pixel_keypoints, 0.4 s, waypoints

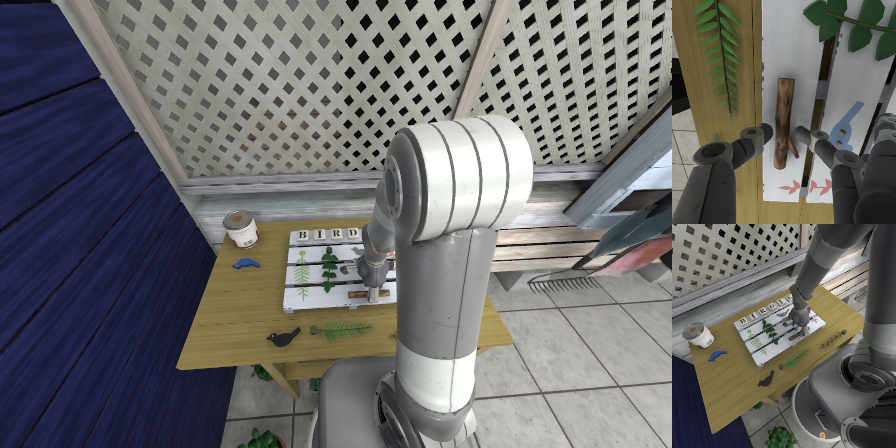R 115 230 795, 0 70 71, -8 -71 70, 27, tips 0 -27 176, 30 119 162, 0 24 178, -30 118 163. Base. Camera 810, 0 -70 -71

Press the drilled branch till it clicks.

R535556520532596513530575522t500500500i500507494m500500500r500506495 B500500500
